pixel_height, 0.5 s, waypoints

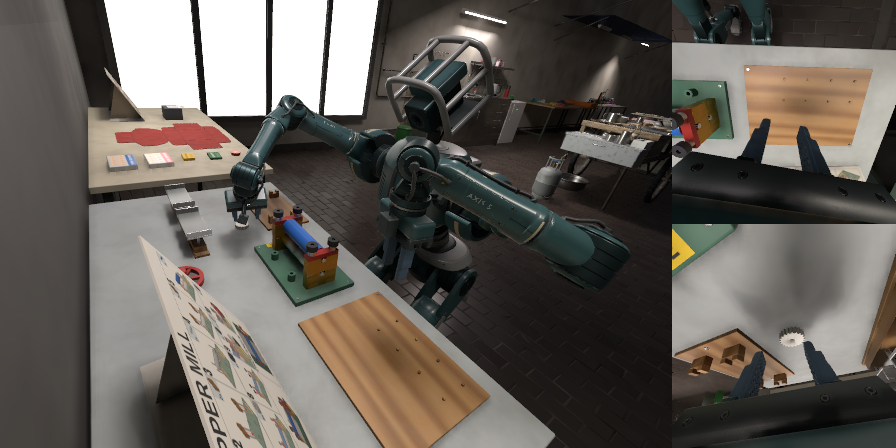R -227 476 873, -15 84 53, -94 5 -35, 54. L 151 349 497, 1 100 0, 38 0 -93, 38. Base. Camera 522, 5 48 88, 99 -11 0

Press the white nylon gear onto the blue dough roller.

R241213047520501514500 L393265174 B500500500
